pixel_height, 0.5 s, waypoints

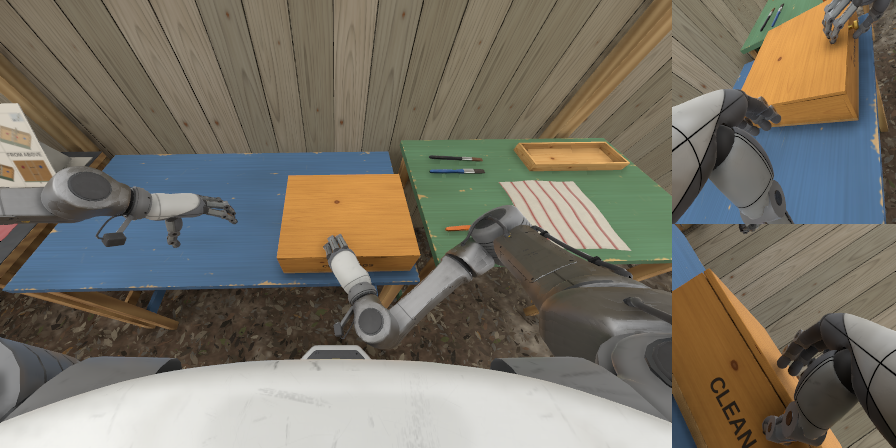R 11 578 293, -1 72 69, -51 -60 61, 57, tips 13 15 134, 25 88 135, 6 88 135, -11 88 132. L -334 488 312, 0 100 0, -81 0 -59, 104, tips 8 20 127, 25 -123 129, 7 -123 129, -12 -123 125. Base. Head 0 55. Camera 685, 0 82 57, 100 0 0

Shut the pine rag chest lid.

R338254107500499500501t500500500i500500500r500500500 L206231196500501499500t500499501i500501500m500500500r500500500 B457500499 E498500
